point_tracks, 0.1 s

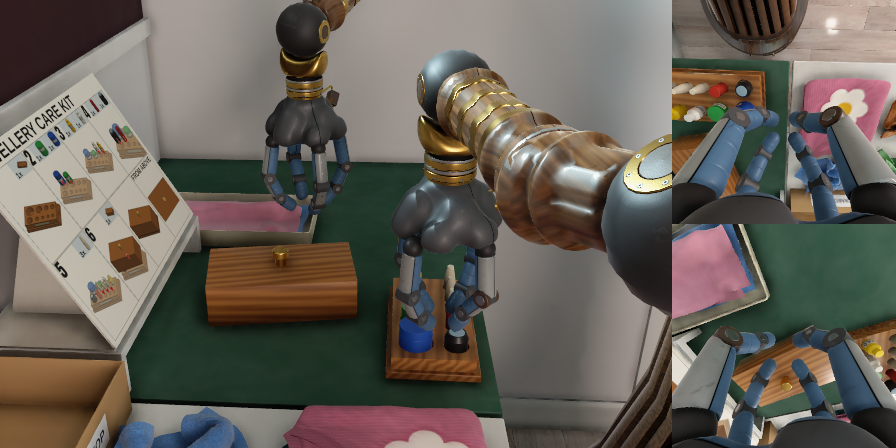R -48 -45 1261, 1 90 44, 37 41 -84, 43, tips 0 -31 179, 30 0 179, 0 31 179, -31 0 179. L 131 106 920, 1 89 45, 67 33 -67, 27, tips 0 24 179, 24 0 179, 0 -23 179, -23 -1 179. Base. Camera 652, -1 -90 -44
0: (305.0, 129.4, 1.208)
1: (301.0, 189.6, 1.287)
2: (313.4, 203.4, 1.235)
3: (0.000, -0.031, 0.179)
4: (0.030, 0.000, 0.179)
5: (0.000, 0.031, 0.179)
6: (-0.031, 0.000, 0.179)
10: (445.7, 222.0, 0.866)
11: (455.0, 316.2, 0.904)
12: (425.9, 300.9, 0.935)
13: (0.000, 0.024, 0.179)
14: (0.024, 0.000, 0.179)
15: (0.000, -0.023, 0.179)
16: (-0.023, -0.001, 0.179)
base: (0.000, 0.000, 0.000)

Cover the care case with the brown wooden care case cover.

0: (299.2, 133.9, 1.188)
1: (293.5, 195.1, 1.266)
2: (309.5, 208.7, 1.216)
5: (0.000, 0.032, 0.179)
10: (440.4, 231.3, 0.835)
11: (450.5, 328.5, 0.872)
12: (420.3, 312.3, 0.904)
13: (0.000, 0.023, 0.179)
14: (0.023, 0.000, 0.179)
15: (0.000, -0.024, 0.179)
